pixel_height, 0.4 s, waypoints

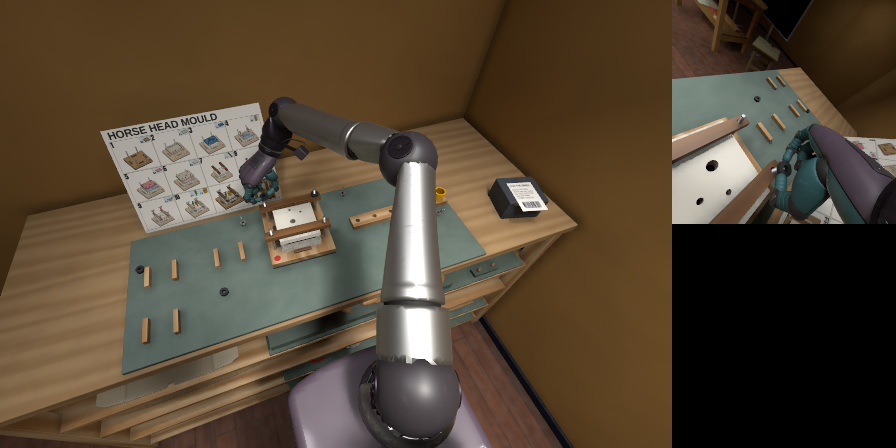R -198 620 577, 0 100 1, -77 0 -64, 10, tips 18 28 106, 18 60 108, 6 44 67, -10 42 59, -22 40 54. Base. Camera 751, 0 78 62, 100 0 0

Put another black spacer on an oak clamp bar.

R262200124501500507497t500501499i501496498m500500501r500499500l501500501 B500500500
